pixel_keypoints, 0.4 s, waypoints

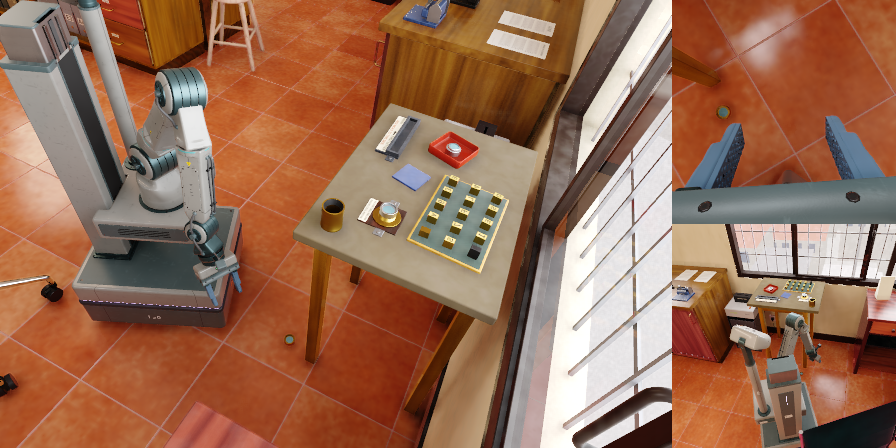R -316 203 1244, 17 86 47, -78 41 -47, 67. Base. Camera 1516, 9 -67 -73

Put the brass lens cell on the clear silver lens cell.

R406576601429606602409632599 B500500500
